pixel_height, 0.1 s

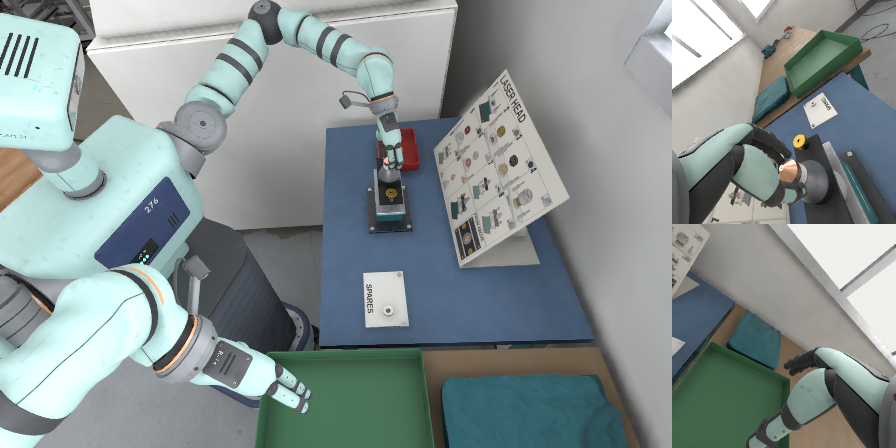R -134 450 83, 0 100 0, 91 0 -41, 81, tips 13 -10 103, 18 89 104, 3 90 105. L 59 600 597, 0 100 0, -34 0 94, 34, tips 13 -16 104, 18 -63 106, 3 -63 105. Base. Camera 801, -9 82 57, 99 11 0

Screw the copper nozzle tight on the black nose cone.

R268380351 L387159201500500500489t500495500i500506500m500506500
